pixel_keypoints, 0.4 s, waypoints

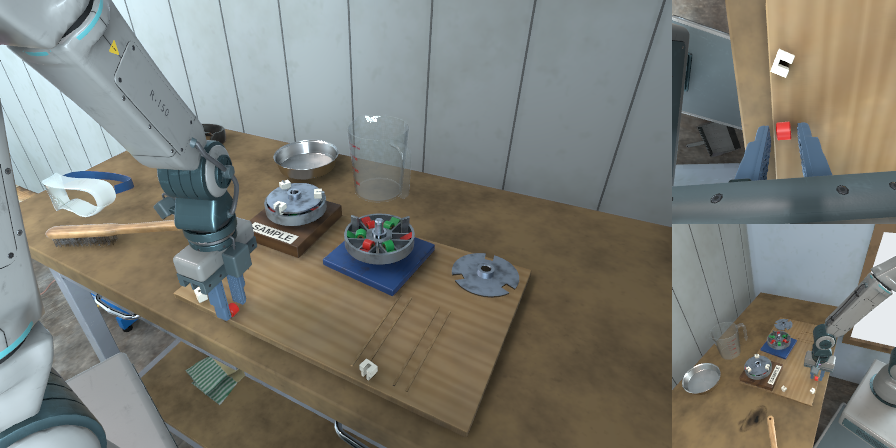R -156 117 679, 6 82 57, 47 -53 71, 26. Camera 1371, -6 -82 -57

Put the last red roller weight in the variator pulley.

R378519499388626507400607491
